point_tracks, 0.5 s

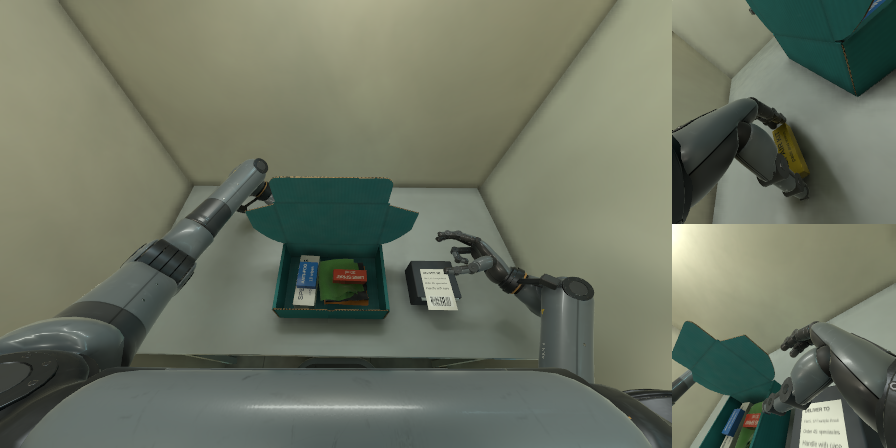R 281 73 570, -98 1 20, 11 -80 58, 80, tips 17 -2 124, 28 95 125, 6 95 125, -13 40 66. L -164 -10 813, 5 58 81, -100 -3 9, 96, tips 17 12 122, 29 -102 125, 6 -105 125, -13 -40 67. Base. Head 0 54. Camera 679, 0 -58 -81
0: (498.2, 252.3, 0.547)
1: (449.0, 270.0, 0.541)
2: (441.8, 235.4, 0.599)
3: (0.017, -0.002, 0.124)
4: (0.028, 0.095, 0.125)
5: (0.006, 0.095, 0.125)
6: (-0.013, 0.040, 0.066)
10: (281.7, 198.0, 0.716)
11: (274.3, 219.8, 0.818)
12: (305.6, 220.6, 0.808)
13: (0.017, 0.012, 0.122)
14: (0.029, -0.102, 0.125)
15: (0.006, -0.105, 0.125)
16: (-0.013, -0.040, 0.067)
base: (0.000, 0.000, 0.000)
head: (0.001, 0.949)

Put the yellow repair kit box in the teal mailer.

0: (498.2, 252.3, 0.547)
1: (449.0, 270.0, 0.541)
2: (441.8, 235.3, 0.599)
3: (0.017, -0.001, 0.124)
10: (282.5, 198.6, 0.718)
11: (276.3, 220.2, 0.820)
12: (304.4, 221.1, 0.812)
13: (0.016, 0.001, 0.124)
14: (0.028, -0.097, 0.125)
15: (0.006, -0.099, 0.125)
